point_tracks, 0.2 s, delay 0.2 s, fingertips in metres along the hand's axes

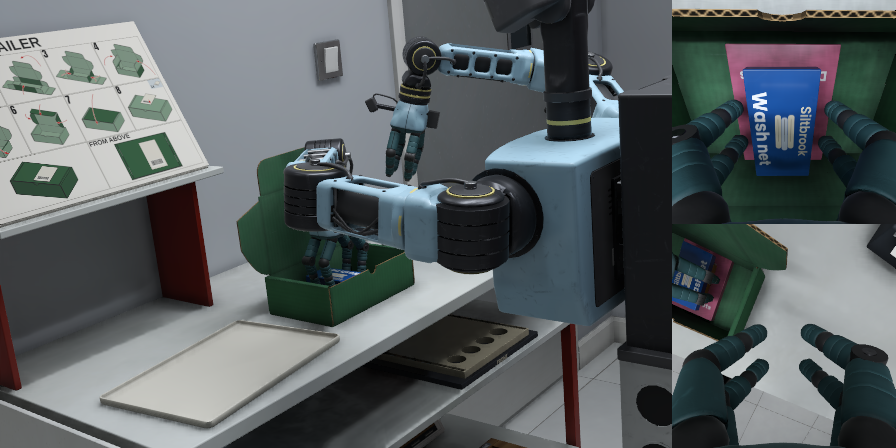R 127 -107 1798, -15 94 31, 26 -27 93, 28, tips 19 -22 131, 19 22 131, -19 22 131, -19 -23 131. L 5 95 1697, 10 96 24, -65 25 -72, 69, tips 19 43 130, 19 -43 131, -19 -43 131, -19 42 131. Base. Camera 1412, -11 -96 -25
0: (411.3, 107.5, 1.760)
1: (398.1, 170.6, 1.775)
2: (402.9, 165.3, 1.820)
3 thumb: (0.019, -0.022, 0.131)
4 index: (0.019, 0.022, 0.131)
5 middle: (-0.019, 0.022, 0.131)
6 ring: (-0.019, -0.023, 0.131)
10: (330.6, 211.7, 1.668)
11: (321.5, 282.3, 1.665)
12: (352.9, 268.0, 1.730)
13 thumb: (0.019, 0.043, 0.130)
14 index: (0.019, -0.043, 0.131)
15 middle: (-0.019, -0.043, 0.131)
16 ring: (-0.019, 0.042, 0.131)
base: (0.000, 0.000, 0.000)

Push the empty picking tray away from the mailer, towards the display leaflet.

0: (411.2, 107.5, 1.760)
1: (398.1, 170.6, 1.775)
2: (402.9, 165.3, 1.820)
4 index: (0.019, 0.023, 0.131)
5 middle: (-0.019, 0.023, 0.131)
10: (329.2, 200.5, 1.663)
11: (320.0, 271.3, 1.660)
12: (351.5, 257.5, 1.724)
14 index: (0.019, -0.042, 0.131)
